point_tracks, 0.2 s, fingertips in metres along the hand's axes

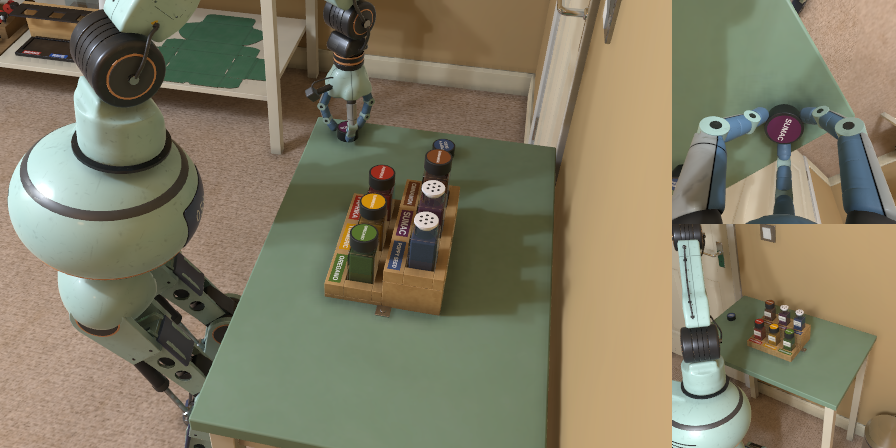R 24 -199 1611, 0 74 67, -15 -66 73, 42, tips 0 -29 147, 24 15 147, -26 15 147. Base. Camera 954, 0 -74 -67
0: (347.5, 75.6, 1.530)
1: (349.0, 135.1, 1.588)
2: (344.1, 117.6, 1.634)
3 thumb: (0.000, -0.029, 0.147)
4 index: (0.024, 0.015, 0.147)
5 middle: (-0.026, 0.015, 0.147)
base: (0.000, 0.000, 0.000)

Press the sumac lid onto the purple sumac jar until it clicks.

0: (347.5, 75.6, 1.531)
1: (348.3, 132.6, 1.595)
2: (344.8, 120.0, 1.628)
3 thumb: (0.000, -0.015, 0.142)
4 index: (0.007, 0.005, 0.139)
5 middle: (-0.011, 0.006, 0.141)
